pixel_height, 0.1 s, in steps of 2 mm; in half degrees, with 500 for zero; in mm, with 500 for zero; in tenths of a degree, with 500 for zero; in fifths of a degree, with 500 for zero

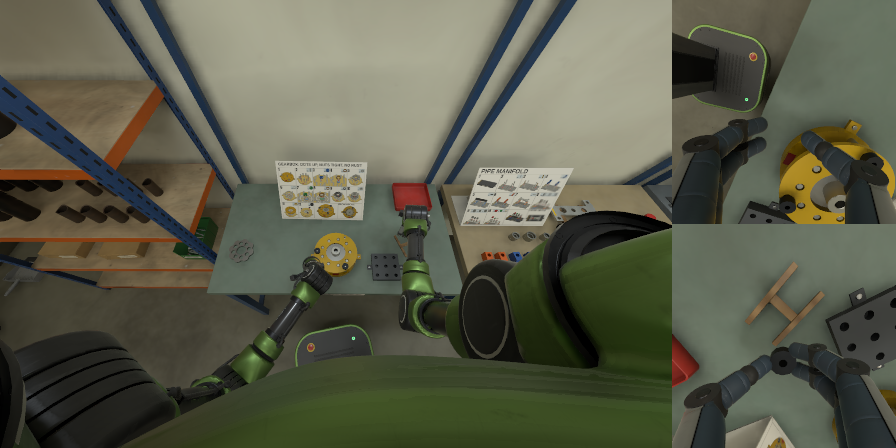R 305 902 483, -2 100 -3, -37 -3 -93, 16, tips 0 -20 144, 12 13 146, -12 14 146. L -84 895 258, -1 100 0, -33 0 94, 35, tips 0 27 146, 12 -25 147, -12 -25 147. Base. Head -11 60. Camera 1828, 0 87 50, 100 0 0

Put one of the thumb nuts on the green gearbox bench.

R418229458499516500486t500531484i500473485m500472485 L329270467500541499499t500500500i500500500m500500500 B500500500
